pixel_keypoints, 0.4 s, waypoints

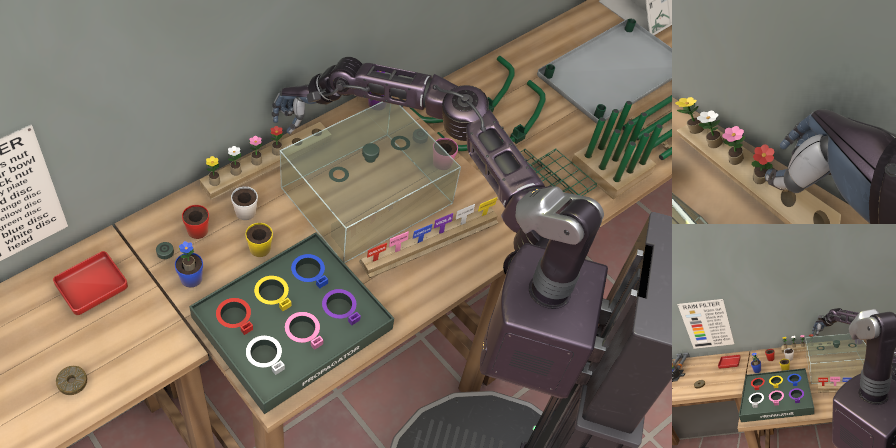R -117 -222 1930, -36 79 50, -70 -58 41, 19, tips 13 17 104, 12 61 105, 6 37 62, -8 34 55, -18 33 50. Base. Camera 1511, 3 -60 -80

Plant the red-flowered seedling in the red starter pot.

R459310518449387517435371518t500498500i500503500m500500500r500500501l500500500 B500500500
